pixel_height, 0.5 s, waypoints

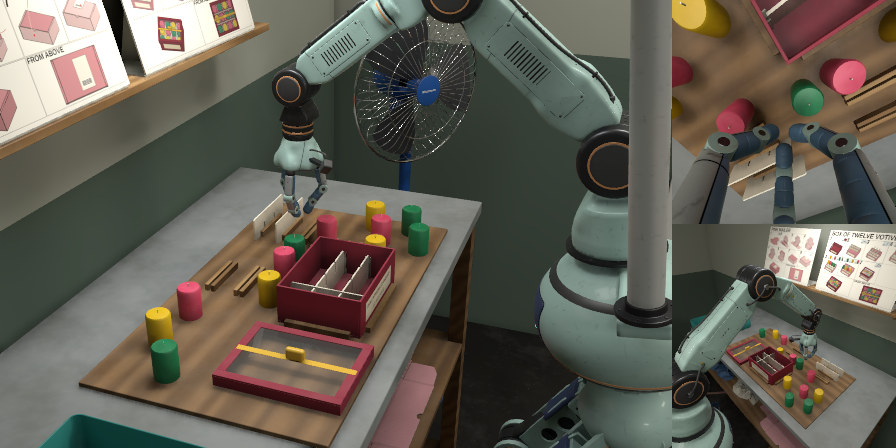R -71 659 1436, 0 100 0, -99 0 -14, 13, tips 0 -14 147, 12 7 147, -12 7 147. Base. Camera 776, 0 44 90, 100 0 0

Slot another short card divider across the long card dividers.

R287193096499557500501t500501500i500500500m500500500
